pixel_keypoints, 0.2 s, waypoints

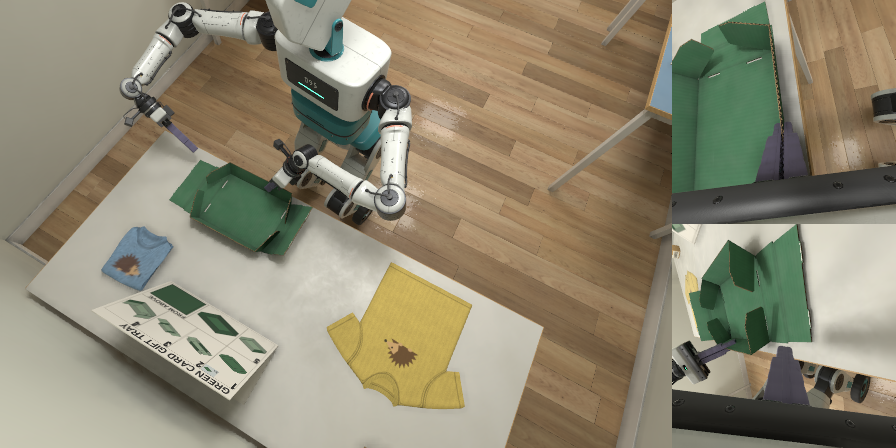R -516 -274 1294, 59 64 49, -44 -26 86, 0. L -240 -133 1292, -57 28 77, 44 -69 58, 2. Base. Camera 1196, 3 -36 -93

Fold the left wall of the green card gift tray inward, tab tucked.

R323350511353387508351387515 L448425500434443497432445502 B500500500
